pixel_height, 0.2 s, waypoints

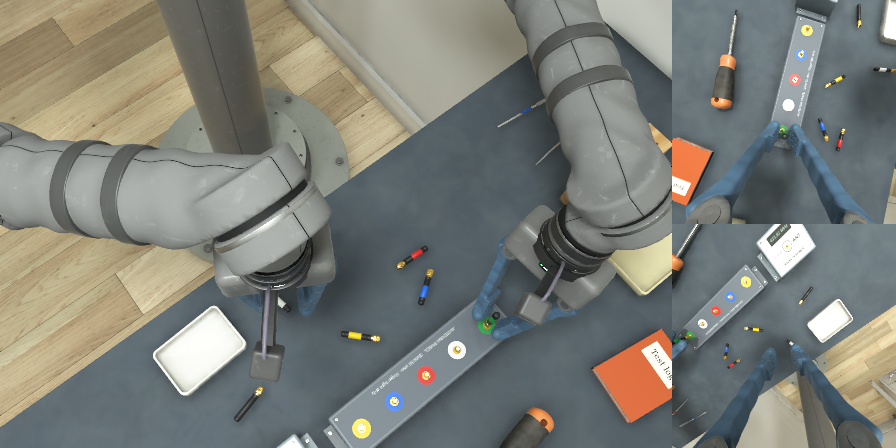R -54 664 176, 0 100 0, -99 0 -15, 22. L 186 746 178, -27 94 -22, -68 -2 73, 14. Camera 821, 0 93 37, 100 0 0

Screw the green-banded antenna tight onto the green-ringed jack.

R286300156 L493317070507473491500
